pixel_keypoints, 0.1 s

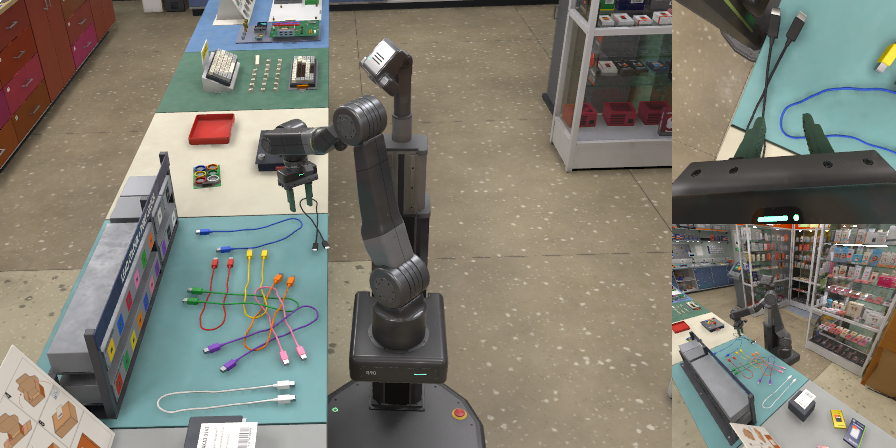R -104 -58 2204, 9 88 47, -85 31 -43, 46. Base. Camera 1228, -3 -84 -54

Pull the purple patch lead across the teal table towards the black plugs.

R461415479476467479453476480 B500500500
